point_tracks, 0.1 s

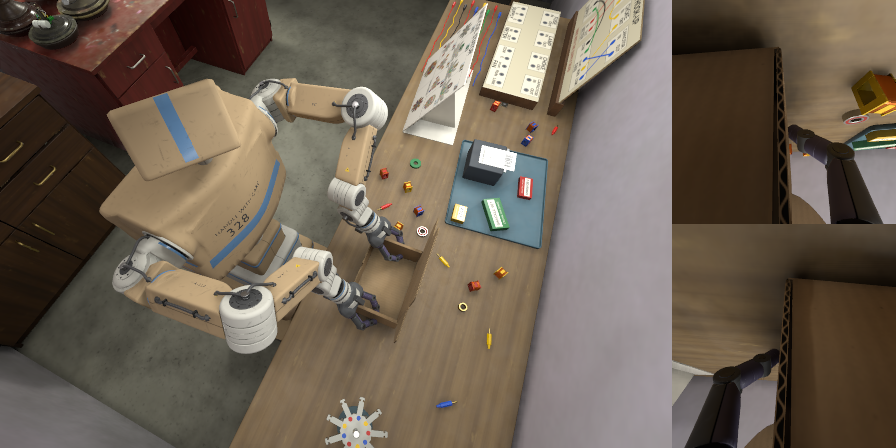R 108 261 927, 62 56 55, 38 -83 42, 4, tips 0 -11 145, 0 9 145. L 196 87 1004, 64 57 51, 43 -82 37, 5, tips 0 11 146, 0 -10 145. Base. Camera 1785, -3 -44 -90
0: (348.0, 297.4, 0.861)
1: (372.2, 320.1, 0.922)
2: (375.0, 312.2, 0.932)
3: (0.000, -0.011, 0.145)
4: (0.000, 0.009, 0.145)
10: (376.8, 229.5, 0.943)
11: (401.0, 248.1, 1.009)
12: (398.1, 255.2, 1.000)
13: (0.000, 0.011, 0.146)
14: (0.000, -0.010, 0.145)
base: (0.000, 0.000, 0.000)

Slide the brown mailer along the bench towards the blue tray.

0: (348.9, 297.2, 0.862)
1: (373.2, 319.3, 0.924)
2: (375.5, 312.5, 0.933)
3: (0.000, 0.003, 0.139)
4: (0.000, -0.011, 0.135)
10: (377.6, 229.7, 0.944)
11: (401.4, 249.0, 1.009)
12: (399.0, 254.6, 1.002)
13: (0.000, 0.004, 0.143)
14: (0.000, -0.003, 0.142)
